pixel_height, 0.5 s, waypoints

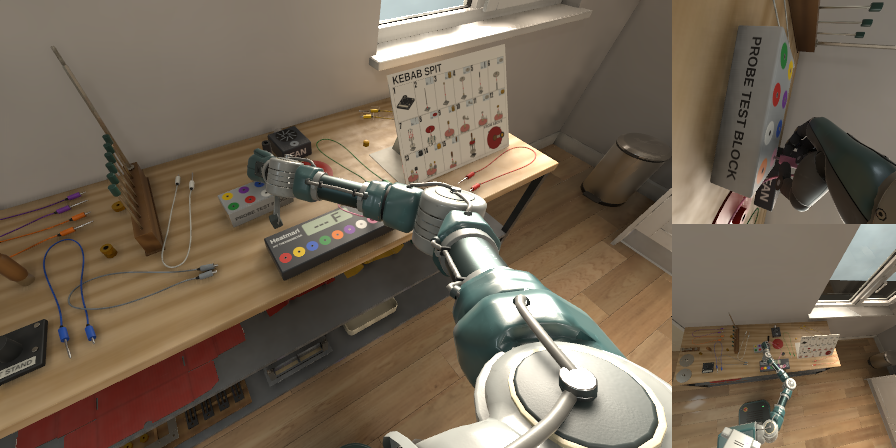R -164 530 646, 21 59 78, -96 0 27, 0, tips 15 36 105, 18 57 109, 6 45 63, -10 43 56, -22 42 51. Base. Camera 595, 0 75 66, 100 0 0

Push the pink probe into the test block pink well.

R276176049499500499501t506524483i506475480m500500500r500500500l501500500 B500500500
